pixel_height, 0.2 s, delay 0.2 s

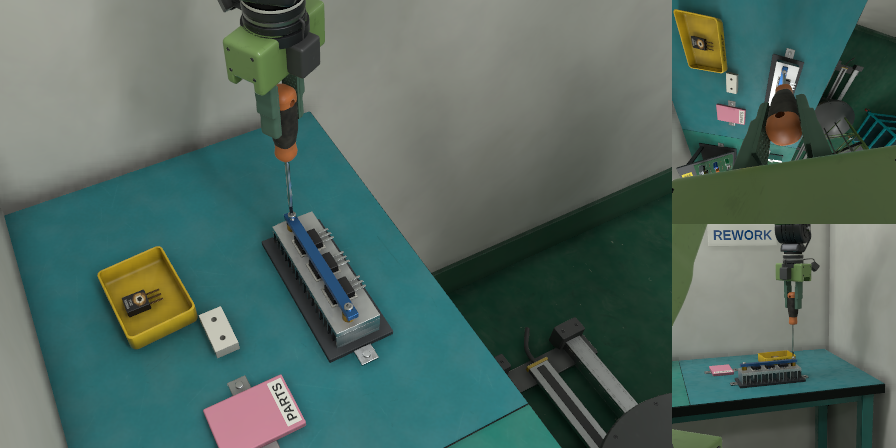R -65 543 611, 0 100 0, 56 0 83, 31. Base. Camera 769, -1 76 65, 100 1 0

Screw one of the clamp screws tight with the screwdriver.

R282129218500517499470 B500500500
